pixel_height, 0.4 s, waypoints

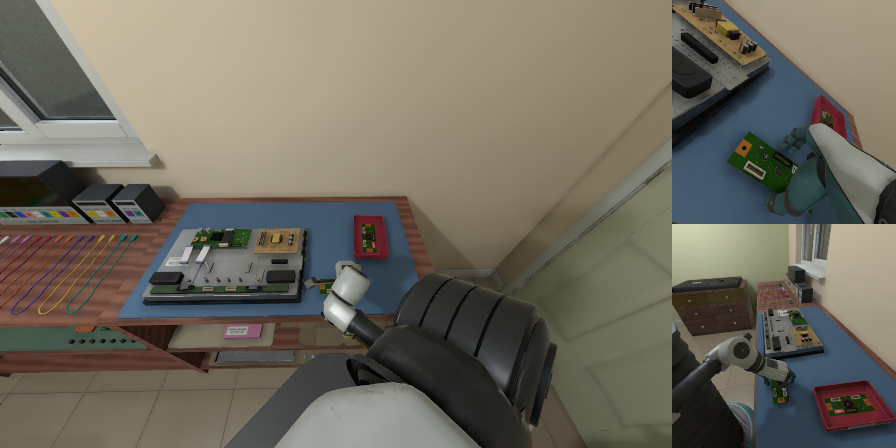R 22 679 373, 0 100 1, -2 -1 100, 64, tips 15 7 124, 24 86 125, 6 86 126, -10 40 66, -21 39 60. Base. Head -46 46. Camera 713, 0 72 69, 100 0 0

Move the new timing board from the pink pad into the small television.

R341284028499500500498t500505500i500497500m500497500r500500500l501500499 B500500500
